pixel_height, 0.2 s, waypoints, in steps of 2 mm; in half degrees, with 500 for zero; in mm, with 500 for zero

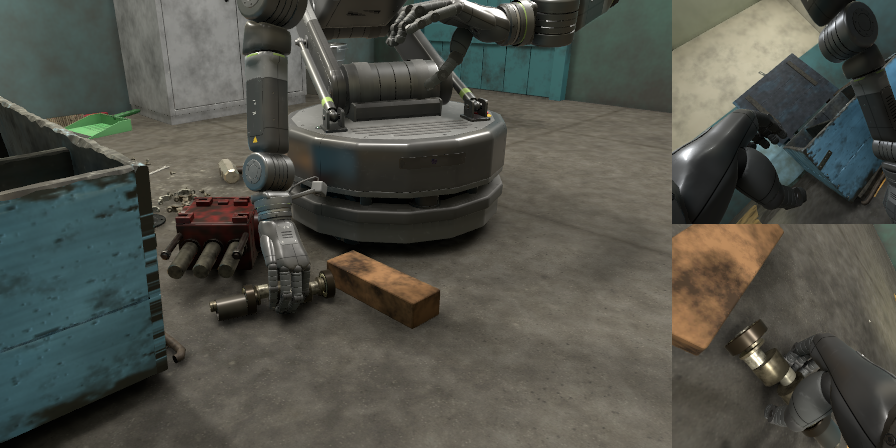R -102 497 877, -22 97 5, 52 16 -84, 46, tips 15 12 125, 21 69 124, 4 78 125, -13 79 122, -29 80 110. L 114 93 860, -72 65 -24, 66 75 6, 70, tips 15 -4 124, 21 -89 125, 4 -89 125, -12 -90 122, -28 -92 108. Camera 514, -1 38 93, 100 2 0

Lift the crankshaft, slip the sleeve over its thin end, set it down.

R285296009500500500517t500498500i500526500m500504500r500503500l501504500 L413059211500500500499t500500500i500500500m500500500r500500500l500500500
